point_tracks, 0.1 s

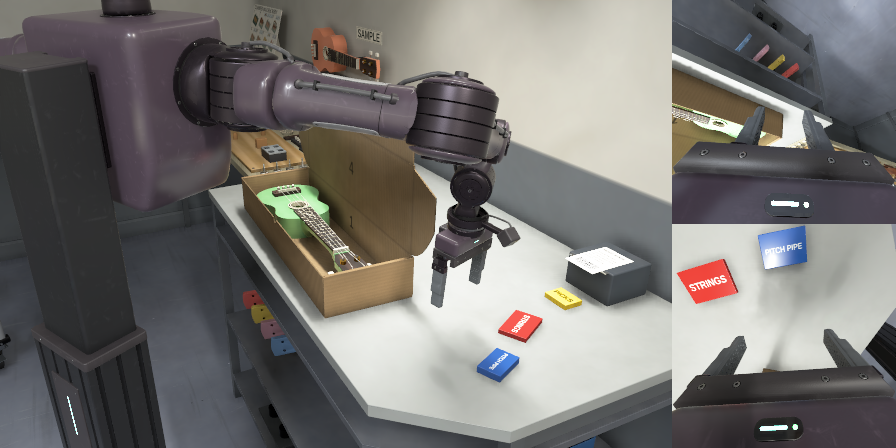R 218 115 1105, -4 89 46, -72 30 -63, 104. L -407 -119 1514, 31 65 70, -79 -24 57, 50. Base. Camera 683, -2 -91 -41
0: (464.8, 228.1, 1.049)
1: (475.5, 274.8, 1.143)
2: (434.5, 299.6, 1.066)
10: (145.3, 138.7, 1.430)
11: (161.7, 172.1, 1.534)
12: (179.8, 177.6, 1.494)
base: (0.000, 0.000, 0.000)

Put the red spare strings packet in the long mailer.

0: (498.0, 230.4, 1.063)
1: (504.1, 275.5, 1.160)
2: (468.9, 301.6, 1.078)
10: (145.1, 138.8, 1.430)
11: (161.6, 172.1, 1.533)
12: (179.7, 177.6, 1.494)
